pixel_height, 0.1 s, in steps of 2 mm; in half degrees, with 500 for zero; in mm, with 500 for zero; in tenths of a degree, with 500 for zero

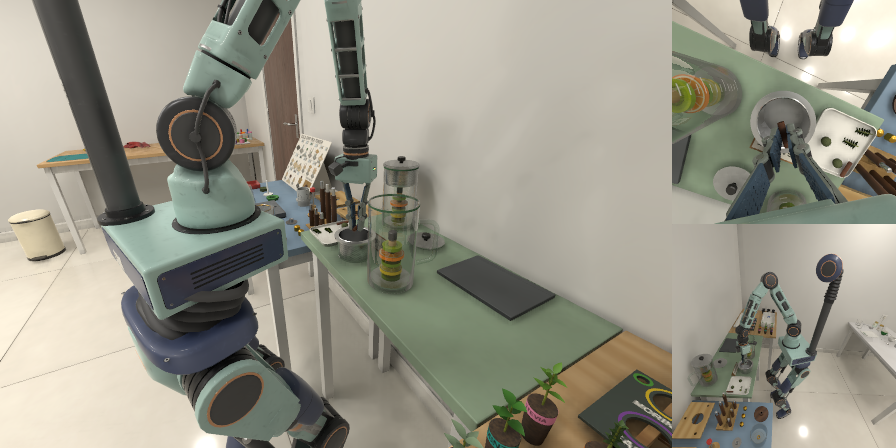R 47 328 754, 1 100 1, -91 0 42, 11. Base. Camera 1205, -1 40 92, 100 3 0

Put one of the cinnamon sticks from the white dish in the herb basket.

R356225432500500500498
